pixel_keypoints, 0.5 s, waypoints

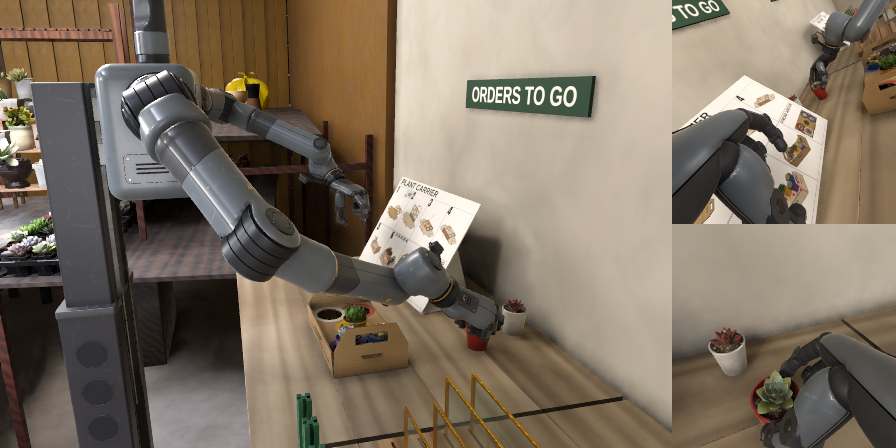R 298 217 1053, 21 64 74, 90 17 -40, 29, tips 17 15 124, 26 77 125, 6 44 72, -13 41 64. L 56 -6 1444, 20 98 2, -72 13 68, 39, tips 17 -9 116, 27 -84 117, 6 -43 74, -13 -40 67. Base. Camera 540, -1 -96 -26

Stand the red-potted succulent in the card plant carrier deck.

R620576506610621503626625512t501512498i499488498m500500495r500500495 L510434500512497498525493502t500500500i500500500m500500500r500500500 B500500500
